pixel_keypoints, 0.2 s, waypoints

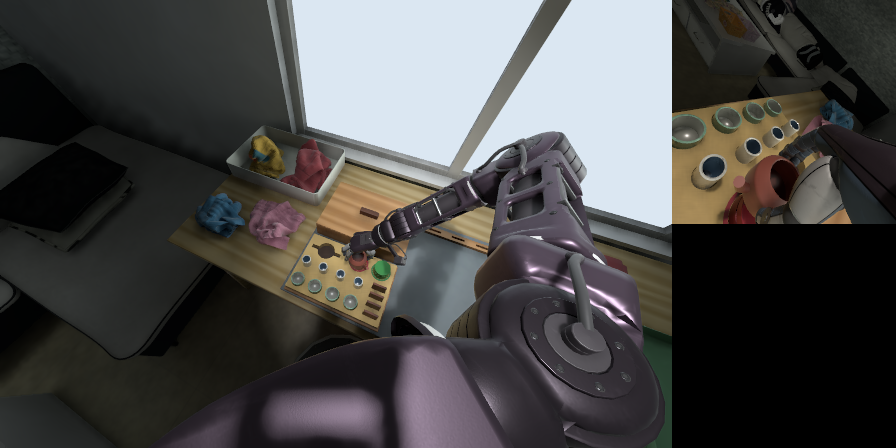R 71 103 695, 0 54 84, -100 -5 3, 52, tips 13 11 104, 20 78 107, 5 74 105, -8 35 47, -18 35 43. Base. Head -21 57. Camera 1510, 0 -54 -84

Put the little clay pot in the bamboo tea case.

R513511520519539521502541513t499512498i500501500m500489498r500500500l500500500 B500500500 E501500
